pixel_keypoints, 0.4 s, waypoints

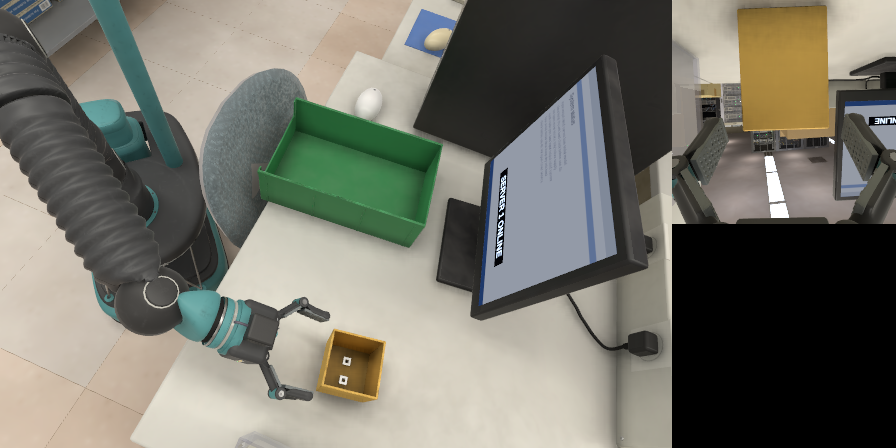R -26 188 526, 80 43 42, 20 -85 48, 96. Camera 1357, 12 -46 -88

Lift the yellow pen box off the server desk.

R446674550506771547521651543
